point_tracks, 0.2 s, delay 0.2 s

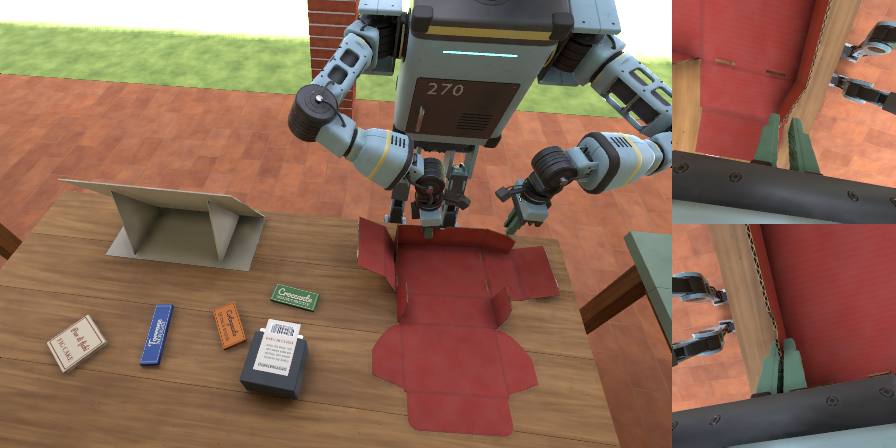R 258 24 1009, 18 64 75, -6 76 -64, 3. L 453 8 940, -7 62 78, 8 -78 62, 12. Base. Camera 867, 0 -62 -79
0: (428.0, 202.0, 0.920)
1: (426.9, 228.4, 1.016)
2: (427.7, 234.7, 1.002)
10: (532.3, 194.7, 0.846)
11: (507.9, 221.2, 0.950)
12: (510.7, 231.0, 0.930)
base: (0.000, 0.000, 0.000)

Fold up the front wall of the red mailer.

0: (428.0, 202.5, 0.921)
1: (426.9, 228.8, 1.017)
2: (427.6, 234.5, 1.004)
10: (527.9, 197.1, 0.910)
11: (504.3, 222.7, 1.012)
12: (505.9, 228.7, 0.999)
